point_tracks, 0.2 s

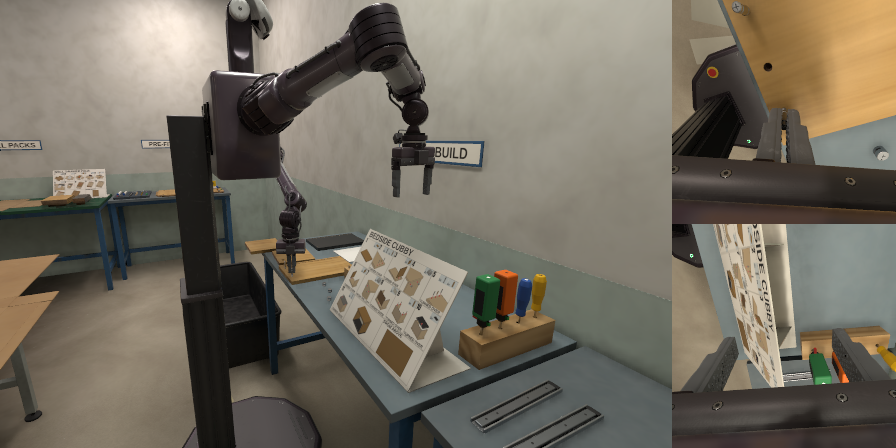R 210 -90 951, 1 97 24, 91 -11 40, 90. L -176 182 1371, 1 97 24, 100 -1 2, 4. Base. Camera 556, 0 -97 -24
0: (412.8, 146.2, 0.922)
1: (394.0, 191.9, 0.929)
2: (426.6, 189.2, 0.973)
10: (289.8, 239.7, 1.343)
11: (294.0, 268.5, 1.372)
12: (287.9, 268.6, 1.371)
base: (0.000, 0.000, 0.000)

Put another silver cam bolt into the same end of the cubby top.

0: (412.8, 146.1, 0.922)
1: (394.0, 191.8, 0.929)
2: (426.6, 189.1, 0.973)
10: (289.6, 240.6, 1.344)
11: (292.8, 269.5, 1.370)
12: (288.1, 269.1, 1.375)
